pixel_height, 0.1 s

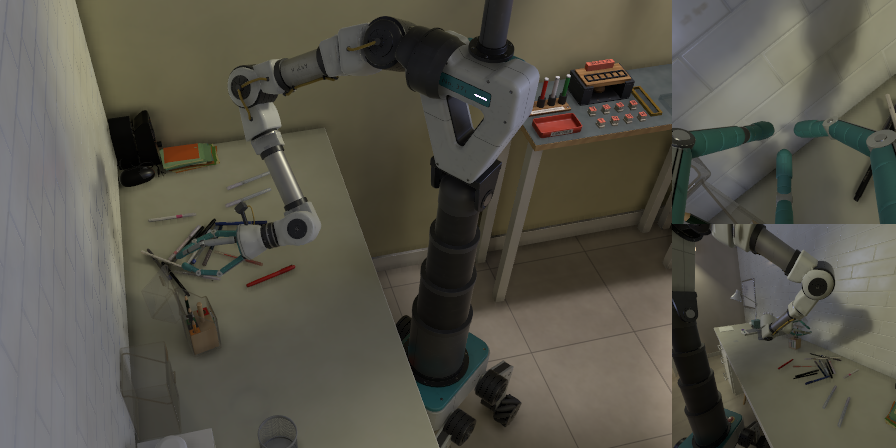R -354 1386 1215, -95 29 -6, 24 86 45, 22, tips 0 -17 199, 15 9 200, -15 9 200. Base. Camera 1554, 0 72 69, 100 0 0

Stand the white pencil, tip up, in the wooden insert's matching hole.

R181255155478524488499t500500500i500499500m500500500 B500500500
